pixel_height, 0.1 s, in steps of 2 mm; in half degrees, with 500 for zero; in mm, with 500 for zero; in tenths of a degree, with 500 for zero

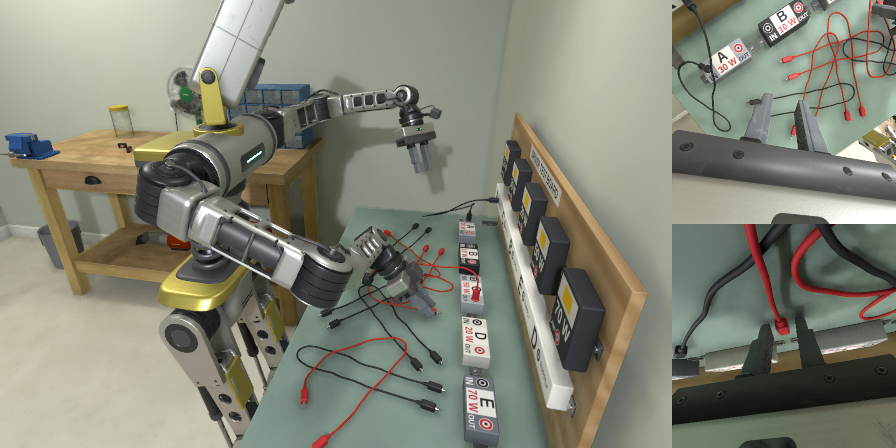R 201 608 781, 65 74 -17, 25 0 97, 27. L 242 392 1151, 22 90 -38, -86 0 -51, 27. Base. Camera 1474, -1 44 90, 100 3 0

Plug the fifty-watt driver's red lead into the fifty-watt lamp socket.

R428307433500500500500 L422166541 B500500500
